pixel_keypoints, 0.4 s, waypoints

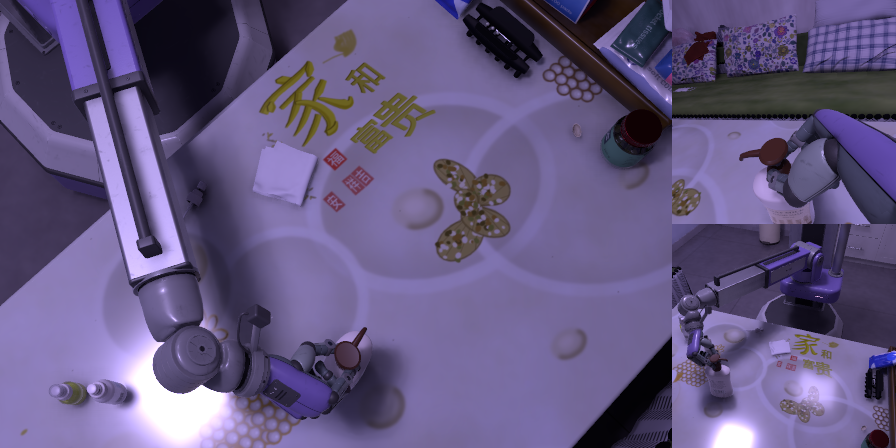R 14 186 1051, 56 -25 79, 62 75 -20, 2, tips 18 30 121, 17 61 122, 7 33 79, -9 30 72, -16 30 62. Camera 1249, 0 -26 -96

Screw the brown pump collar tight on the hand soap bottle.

R446728515506692508510710508t501529487i505471488m500498494r500499494l500500496
